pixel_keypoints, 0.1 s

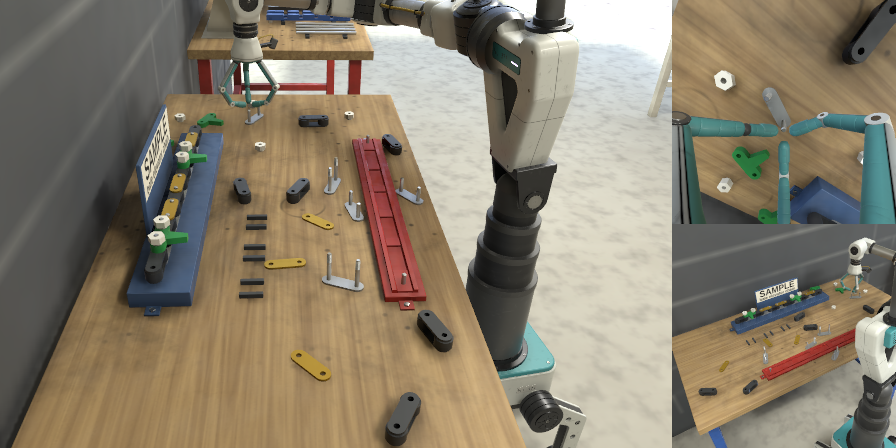R -225 -287 1648, -3 85 53, 18 53 -83, 18, tips 0 -15 165, 13 7 166, -13 8 166. Base. Camera 666, 3 -85 -53

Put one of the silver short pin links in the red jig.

R411267500413329502414339498t500498503i502501502m498501502
